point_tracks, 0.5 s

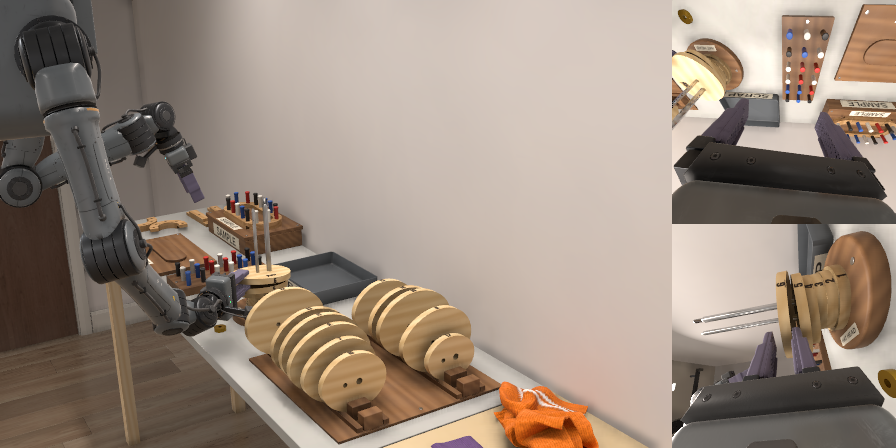R -216 130 1968, 36 -30 88, 4 95 31, 24. L -358 -82 2151, 36 85 39, -33 -27 90, 94. Base. Camera 818, -4 -95 -30
0: (215.9, 299.3, 1.862)
1: (240.4, 270.4, 1.961)
2: (241.9, 288.4, 1.974)
10: (171.8, 148.2, 2.104)
11: (188.5, 185.1, 2.203)
12: (196.9, 195.8, 2.100)
base: (0.000, 0.000, 0.000)

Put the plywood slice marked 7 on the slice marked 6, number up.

0: (194.7, 299.0, 1.806)
1: (221.7, 272.9, 1.909)
2: (224.5, 291.9, 1.918)
10: (171.7, 148.3, 2.104)
11: (188.4, 185.1, 2.202)
12: (196.8, 195.9, 2.099)
